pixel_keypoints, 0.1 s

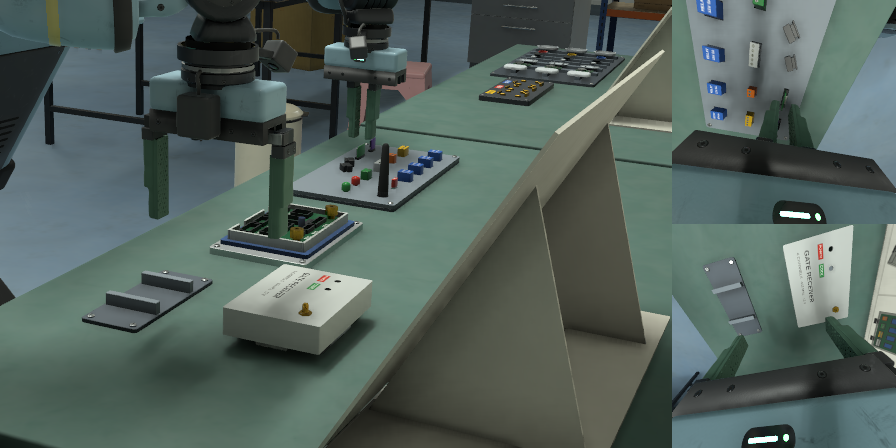R -106 -9 1003, -4 95 30, 92 15 -35, 109. L 38 -139 1645, -4 95 30, -92 -15 35, 15. Base. Camera 412, 5 -95 -30

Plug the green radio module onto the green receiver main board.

R382285500 L529238500514358500536362500 B500500500
